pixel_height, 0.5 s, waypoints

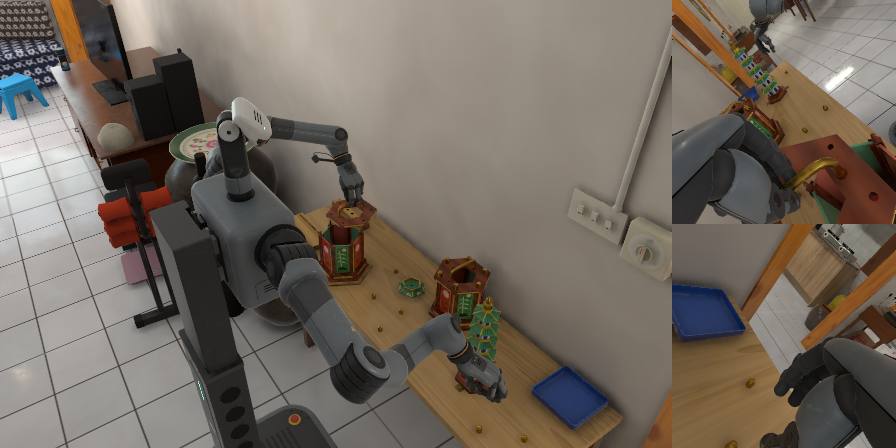R 326 1180 860, 5 100 -1, 89 -5 -46, 38, tips 17 20 123, 26 74 125, 6 74 124, -13 40 67. L 4 1074 1589, 3 100 -4, -52 5 85, 4, tips 17 -38 124, 25 -59 125, 6 -58 123, -14 -43 56. Base. Camera 1345, -3 59 80, 100 4 0

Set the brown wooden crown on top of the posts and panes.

R482390165500500500501t499501500i500500500m500499500r500500499 L342209254500500500496t501484494i499509497m500508497r500500500 B500500500
